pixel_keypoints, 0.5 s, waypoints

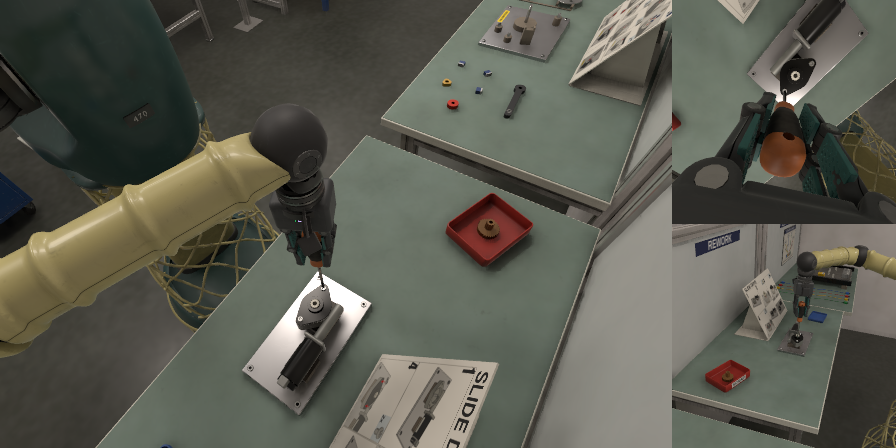R -35 39 617, 8 56 82, -99 -6 14, 30. Camera 746, -8 -56 -83

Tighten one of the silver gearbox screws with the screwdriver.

R467466502486519520469544484
